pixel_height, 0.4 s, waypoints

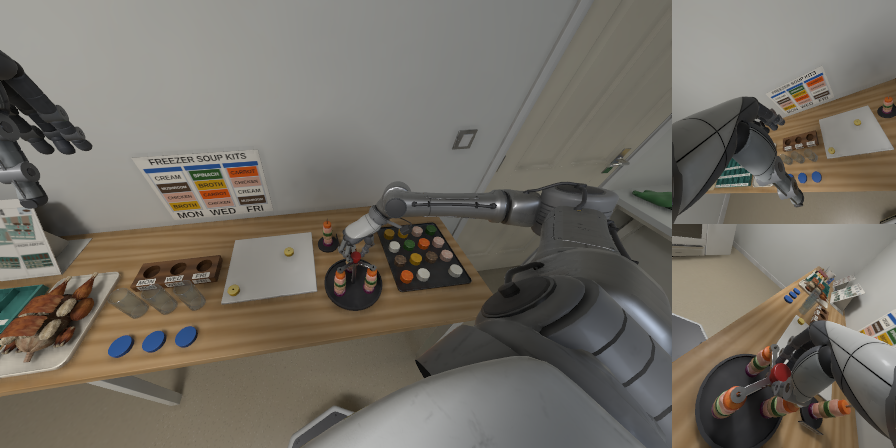R 66 582 445, 0 100 0, -97 0 -25, 25, tips 15 30 134, 26 71 135, 6 71 135, -11 47 60. L -308 126 224, 0 100 0, 49 0 -87, 104, tips 9 10 133, 25 -112 135, 6 -113 135, -11 -113 131. Base. Head -29 44. Camera 762, 0 70 71, 100 0 0

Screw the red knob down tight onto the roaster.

R355254181501531500485t503531488i497484495m500483493r500499500 L056162636500500500500 B500500500
